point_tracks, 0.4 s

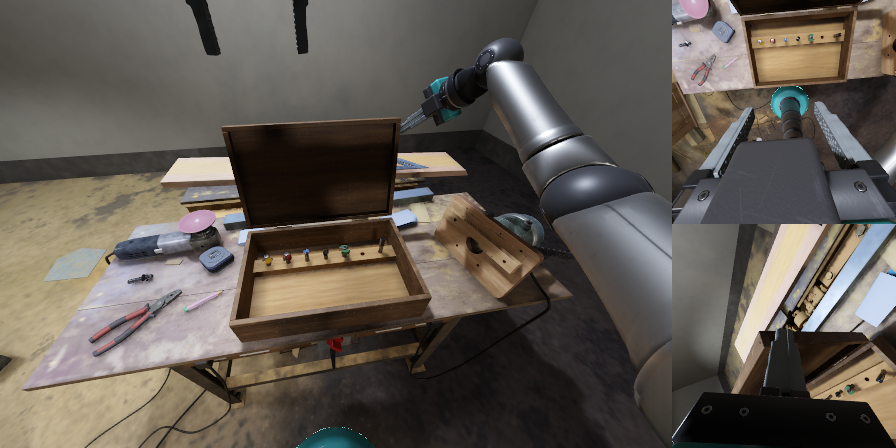R 179 -252 585, -41 7 91, 42 90 12, 0. L -82 -190 231, 0 74 68, 99 -11 12, 80. Camera 1334, 0 -73 -68
0: (442.1, 100.4, 0.476)
1: (402.0, 123.1, 0.584)
2: (405.0, 130.3, 0.586)
10: (212.9, -193.0, 0.150)
11: (304.4, 38.1, 0.237)
12: (204.7, 39.3, 0.225)

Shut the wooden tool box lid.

0: (455.2, 98.0, 0.428)
1: (408.6, 125.9, 0.536)
2: (412.1, 133.6, 0.537)
10: (210.9, -194.2, 0.149)
11: (303.4, 37.9, 0.237)
12: (203.4, 39.2, 0.225)
